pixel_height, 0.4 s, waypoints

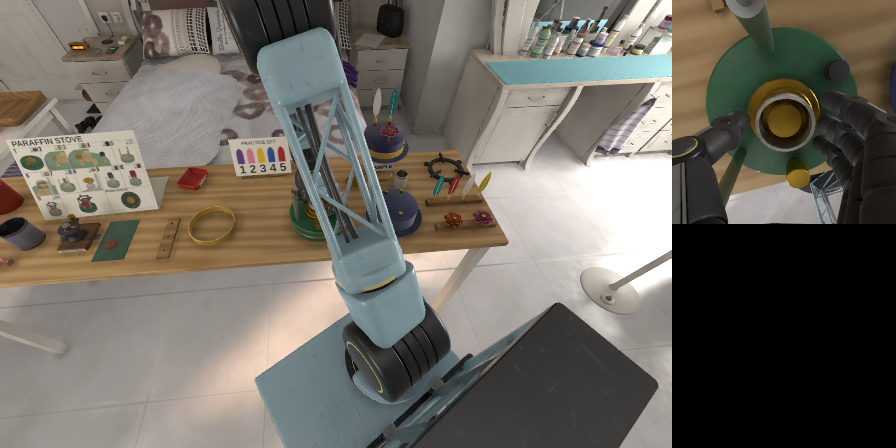R -66 765 697, 7 98 17, 97 -3 -22, 78, tips 0 -51 176, 30 48 178, 0 50 178, -30 48 178. Base. Camera 870, 0 79 61, 100 0 0

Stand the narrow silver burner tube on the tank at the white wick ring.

R318178213501510505490t500505500i500496500m500495500r500496500
